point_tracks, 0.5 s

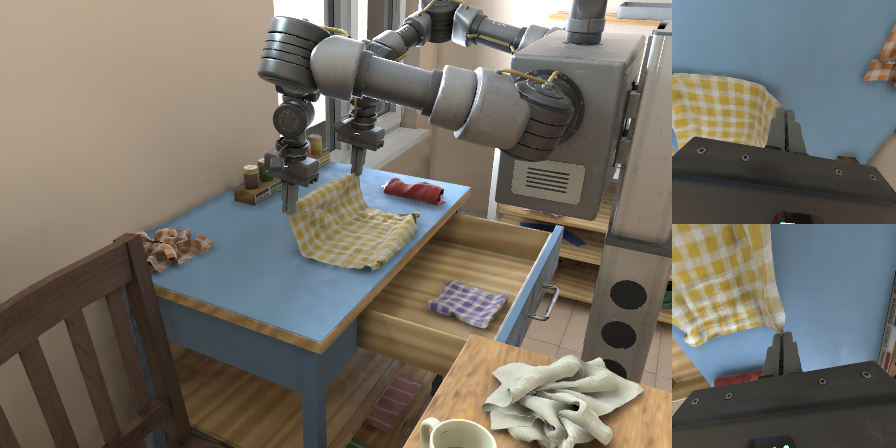R 54 -139 1512, -9 88 47, -86 -31 40, 2. L -103 -35 1280, -9 88 47, -86 -30 40, 2. Base. Camera 1385, -1 -90 -43
0: (360.9, 124.9, 1.455)
1: (359.6, 170.4, 1.507)
2: (352.0, 168.1, 1.516)
10: (290.8, 155.8, 1.223)
11: (283.8, 205.4, 1.284)
12: (292.2, 208.3, 1.275)
base: (0.000, 0.000, 0.000)

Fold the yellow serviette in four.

0: (378.6, 122.1, 1.428)
1: (376.2, 168.7, 1.481)
2: (367.2, 165.7, 1.491)
10: (311.8, 152.6, 1.193)
11: (302.9, 203.1, 1.255)
12: (310.8, 206.0, 1.247)
